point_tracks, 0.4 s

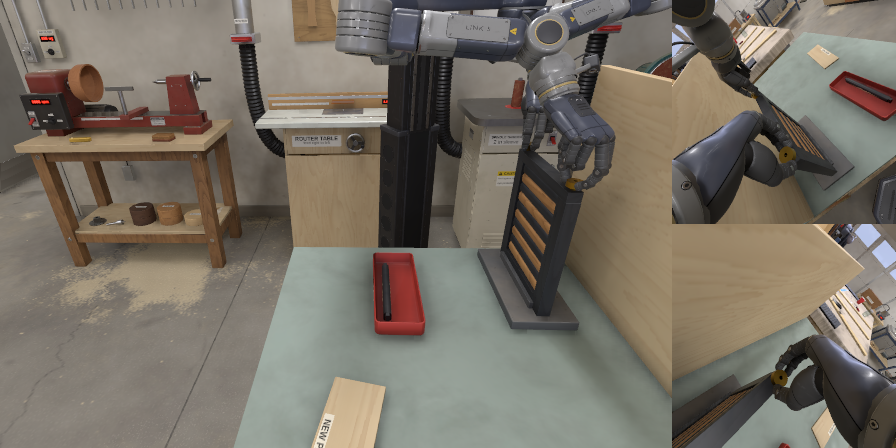R 410 -77 684, 3 88 47, 39 42 -82, 19, tips 14 29 124, 24 63 125, 5 62 124, -10 42 56, -22 42 51. L 422 -179 879, 4 88 47, 22 -47 86, 18, tips 16 -28 124, 23 -60 125, 6 -62 125, -10 -41 57, -22 -41 51. Base. Camera 578, -3 -88 -47
0: (594.1, 106.2, 0.627)
1: (565.5, 174.4, 0.699)
2: (585.4, 181.8, 0.668)
3: (0.014, 0.029, 0.124)
4: (0.024, 0.063, 0.125)
5: (0.005, 0.062, 0.124)
6: (-0.010, 0.042, 0.056)
7: (-0.022, 0.042, 0.051)
10: (538.5, 84.2, 0.823)
11: (525.8, 138.8, 0.896)
12: (529.0, 143.9, 0.863)
13: (0.016, -0.028, 0.124)
14: (0.023, -0.060, 0.125)
15: (0.006, -0.062, 0.125)
16: (-0.010, -0.041, 0.057)
17: (-0.022, -0.041, 0.051)
base: (0.000, 0.000, 0.000)

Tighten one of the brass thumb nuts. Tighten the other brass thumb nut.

0: (595.3, 105.8, 0.626)
1: (573.3, 175.1, 0.692)
2: (578.8, 180.3, 0.672)
3: (0.017, 0.048, 0.118)
4: (0.022, 0.053, 0.122)
5: (0.005, 0.056, 0.122)
6: (-0.011, 0.042, 0.057)
7: (-0.021, 0.041, 0.051)
10: (539.7, 83.9, 0.822)
11: (529.9, 139.9, 0.886)
12: (525.9, 142.4, 0.871)
13: (0.014, -0.047, 0.118)
14: (0.022, -0.049, 0.121)
15: (0.006, -0.052, 0.121)
16: (-0.010, -0.043, 0.055)
17: (-0.021, -0.042, 0.051)
